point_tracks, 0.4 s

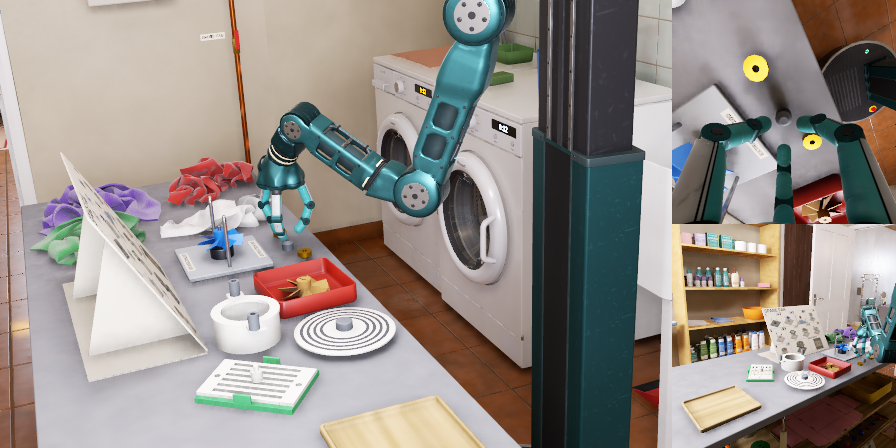R -103 9 1857, 7 93 35, 76 18 -63, 35, tips 0 -26 152, 22 13 152, -23 13 152. Base. Camera 1514, -7 -94 -35
0: (279.1, 171.8, 1.815)
1: (274.9, 225.1, 1.875)
2: (294.5, 230.0, 1.840)
3: (0.000, -0.026, 0.152)
4: (0.022, 0.013, 0.152)
5: (-0.023, 0.013, 0.152)
base: (0.000, 0.000, 0.000)

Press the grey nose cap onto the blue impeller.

0: (279.5, 175.7, 1.821)
1: (275.4, 228.8, 1.880)
2: (294.9, 233.7, 1.845)
3: (0.000, -0.025, 0.152)
4: (0.023, 0.013, 0.152)
